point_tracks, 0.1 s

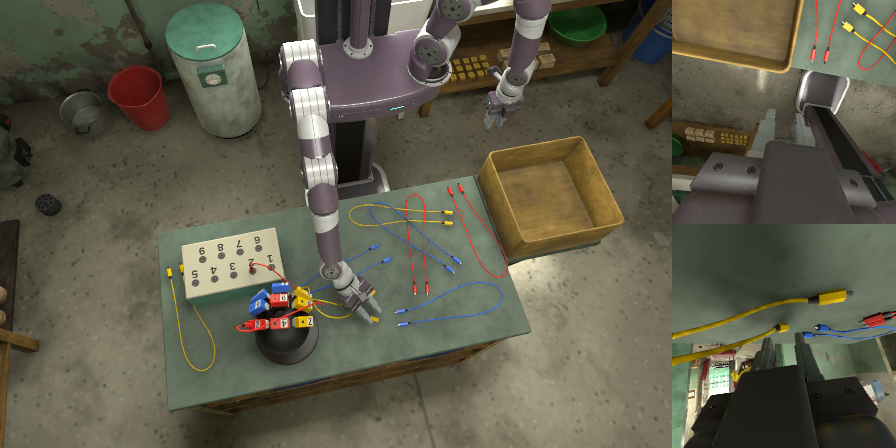R 108 269 1417, 54 69 47, 63 -71 32, 31. L 483 -313 1450, -1 41 91, -98 18 -9, 26. Base. Camera 1446, 1 -41 -91
0: (349.8, 287.6, 1.361)
1: (365.8, 319.5, 1.409)
2: (376.1, 306.4, 1.425)
10: (505.8, 95.0, 1.340)
11: (485.5, 122.0, 1.448)
12: (499.8, 119.6, 1.452)
base: (0.000, 0.000, 0.000)

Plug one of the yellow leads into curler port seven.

0: (350.1, 289.3, 1.363)
1: (367.0, 320.4, 1.411)
2: (376.3, 308.2, 1.426)
10: (505.7, 95.1, 1.340)
11: (485.5, 122.0, 1.448)
12: (499.8, 119.6, 1.452)
